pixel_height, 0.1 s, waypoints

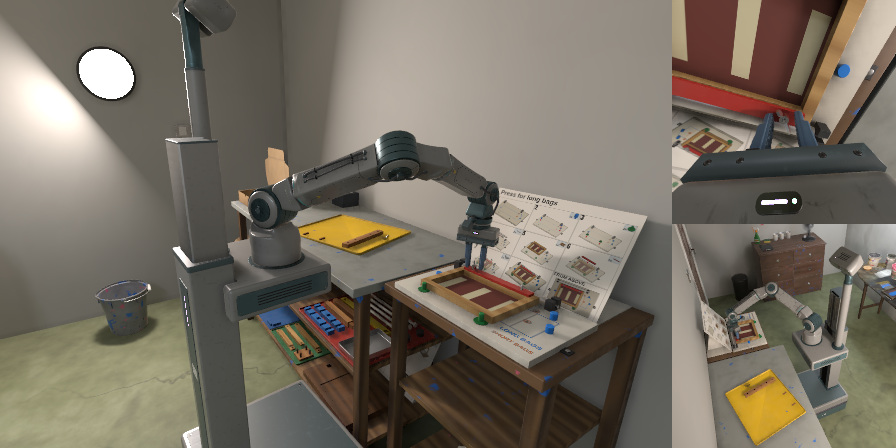R 421 455 1061, 0 100 1, -79 0 61, 29. Base. Camera 522, 0 29 96, 100 1 0

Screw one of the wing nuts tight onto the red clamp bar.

R474263067500445500519 B500500500
